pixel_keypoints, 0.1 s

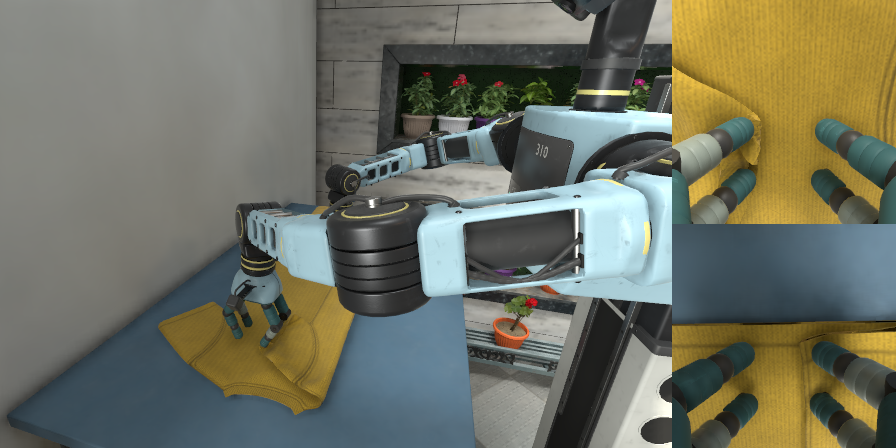R 5 96 957, -6 93 37, 96 15 -23, 34, tips 18 -25 131, 19 25 131, -19 25 131, -19 -25 131. L -150 199 672, -11 92 38, -96 -20 21, 36, tips 18 26 131, 19 -26 131, -19 -26 131, -19 26 131. Base. Camera 459, 2 -93 -36

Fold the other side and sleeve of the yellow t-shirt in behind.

R500489502486547504507554502t500501500i500500500m500500500r500500500 L416573504398647506427661506t500500500i500499501m500500501r500500500
